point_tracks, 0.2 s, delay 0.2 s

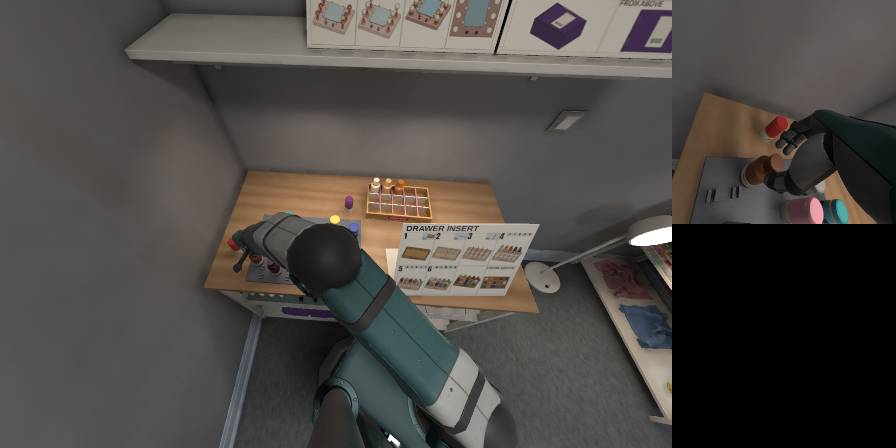R -309 96 805, 0 53 85, -77 -54 34, 37, tips 15 21 124, 24 73 125, 7 73 126. Base. Head 35 58. Camera 850, 0 -53 -85
0: (236.5, 233.2, 0.703)
1: (254.2, 254.3, 0.795)
2: (244.1, 245.0, 0.814)
3: (0.015, 0.021, 0.124)
4: (0.024, 0.073, 0.125)
5: (0.007, 0.073, 0.126)
base: (0.000, 0.000, 0.000)
head: (0.615, 1.014)

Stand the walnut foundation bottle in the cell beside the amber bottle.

0: (238.4, 235.3, 0.715)
1: (255.6, 255.9, 0.807)
2: (245.5, 246.6, 0.827)
3: (0.015, 0.020, 0.124)
4: (0.024, 0.072, 0.125)
5: (0.007, 0.073, 0.125)
